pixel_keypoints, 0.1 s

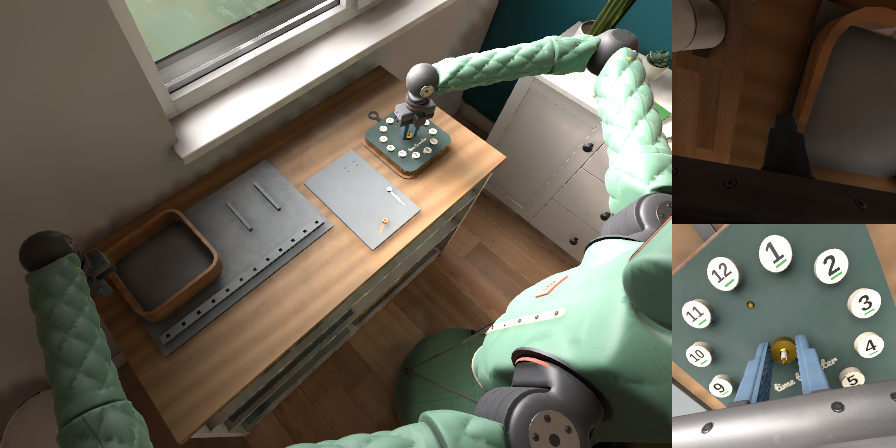R 231 -286 1216, -1 49 87, 93 -31 18, 25. L -544 156 905, -1 48 88, 71 -61 34, 0. Base. Camera 968, 1 -48 -88

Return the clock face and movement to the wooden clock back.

R579323501568366503575364499 L241568500 B500500500
